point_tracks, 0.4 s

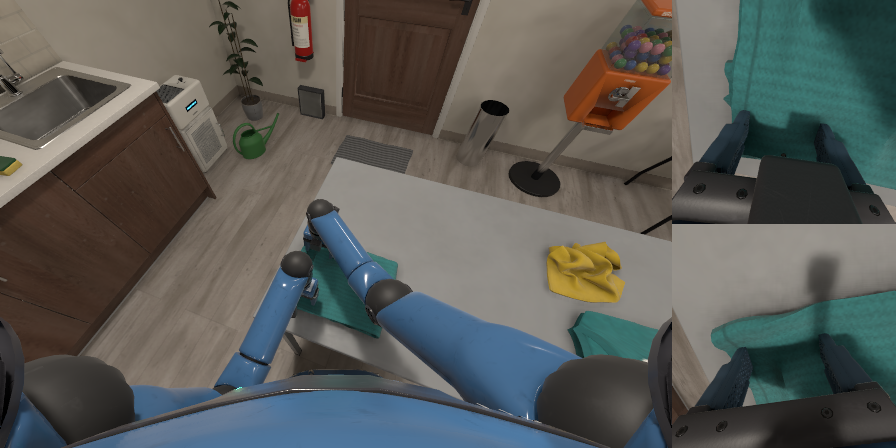R -55 89 938, -6 54 84, 94 30 -13, 75. L -108 222 847, -6 54 84, 94 30 -12, 75. Base. Head 0 56. Camera 1631, 0 -56 -83
0: (319.2, 230.9, 0.837)
1: (306.1, 244.6, 0.944)
2: (331.9, 253.3, 0.931)
10: (298.3, 280.5, 0.746)
11: (314.6, 299.5, 0.841)
12: (286.2, 289.2, 0.853)
base: (0.000, 0.000, 0.000)
head: (0.000, 0.977)

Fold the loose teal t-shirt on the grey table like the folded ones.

0: (316.1, 230.0, 0.840)
1: (300.7, 242.9, 0.947)
2: (331.5, 253.3, 0.933)
10: (295.1, 279.2, 0.749)
11: (314.3, 299.3, 0.843)
12: (280.5, 287.1, 0.857)
head: (-0.002, 0.978)
